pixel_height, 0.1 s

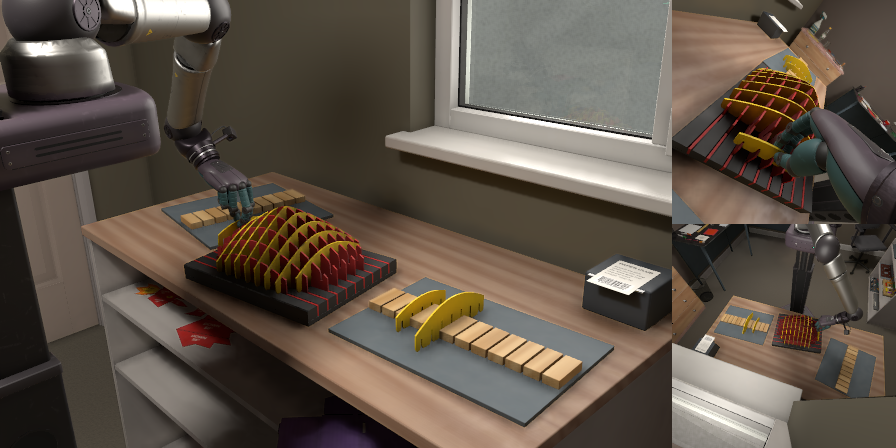R -223 537 1399, 10 99 -11, 77 -14 -63, 0, tips 15 40 124, 24 54 125, 6 54 125, -10 43 56, -22 42 51. Base. Camera 632, -1 37 93, 100 4 0

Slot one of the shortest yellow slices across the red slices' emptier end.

R240217100500500500503t500497500i501503500m500503500r500499500l500500500 B500500500
